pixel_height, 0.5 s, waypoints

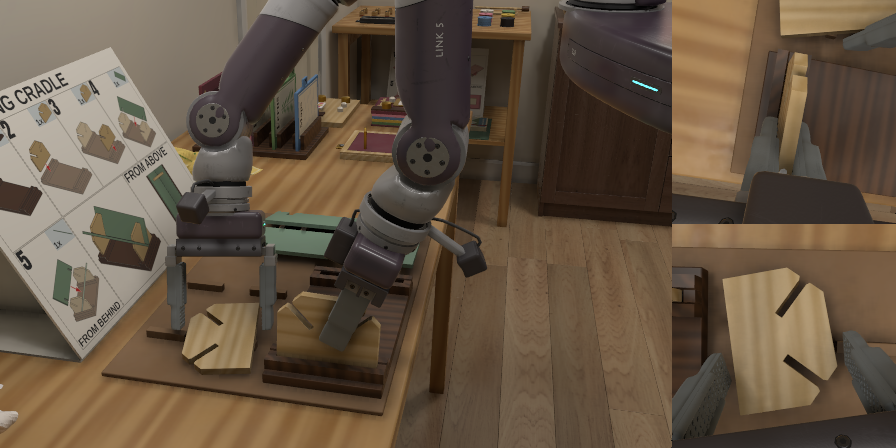R -131 454 754, 0 94 -34, -100 0 1, 92. L 2 420 674, -38 92 8, 22 0 98, 12. Base. Camera 487, 0 41 91, 100 0 0

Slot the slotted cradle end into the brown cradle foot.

R222319031500500500500 L336334060499500495488 B500500500
